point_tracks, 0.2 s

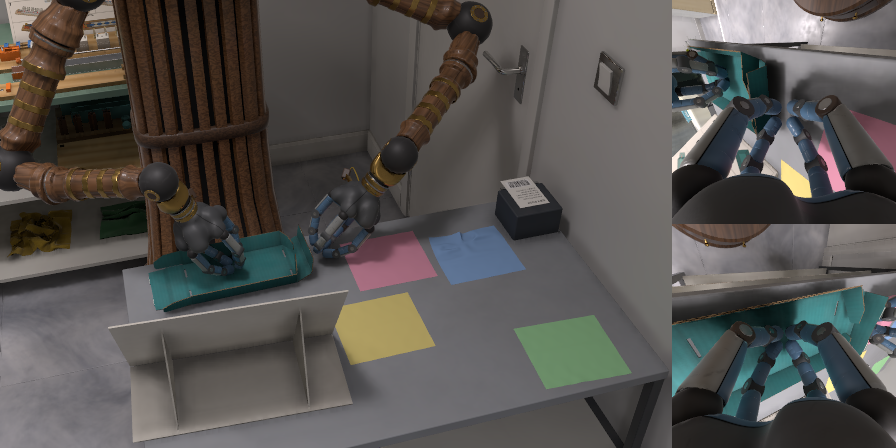R -239 86 1930, 46 62 64, 78 6 -62, 12, tips 0 -15 178, 16 0 179, 0 16 179, -16 0 179. L -32 49 1958, -61 72 33, 31 -17 93, 19, tips 0 20 179, 19 0 179, 0 -19 179, -19 0 179. Base. Camera 1296, -1 -78 -62
0: (201.5, 228.6, 1.853)
1: (225.9, 260.0, 1.940)
2: (235.7, 261.3, 1.920)
3: (0.000, -0.015, 0.178)
4: (0.016, 0.000, 0.179)
5: (0.000, 0.016, 0.179)
6: (-0.016, 0.000, 0.179)
10: (353.4, 206.9, 1.918)
11: (324.1, 242.6, 1.977)
12: (318.6, 245.8, 1.940)
13: (0.000, 0.020, 0.179)
14: (0.019, 0.000, 0.179)
15: (0.000, -0.019, 0.179)
16: (-0.019, 0.000, 0.179)
base: (0.000, 0.000, 0.000)

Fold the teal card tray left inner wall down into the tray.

0: (203.4, 235.0, 1.863)
1: (225.6, 265.5, 1.955)
2: (239.6, 267.4, 1.927)
3: (0.000, -0.028, 0.185)
6: (-0.053, -0.006, 0.190)
10: (345.5, 208.0, 1.912)
11: (314.8, 243.1, 1.968)
12: (309.4, 246.1, 1.931)
13: (0.000, 0.019, 0.179)
